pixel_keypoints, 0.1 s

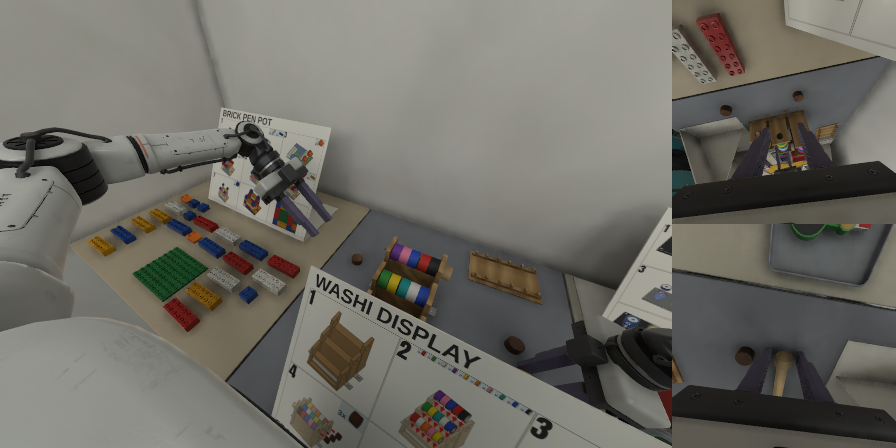R 361 296 420, -23 66 71, -51 54 -67, 46. L -41 1 567, 62 75 22, 52 -61 60, 50. Base. Camera 514, 0 -77 -63

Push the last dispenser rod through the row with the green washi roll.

R757714499689717482691752520 L451443500 B500500500
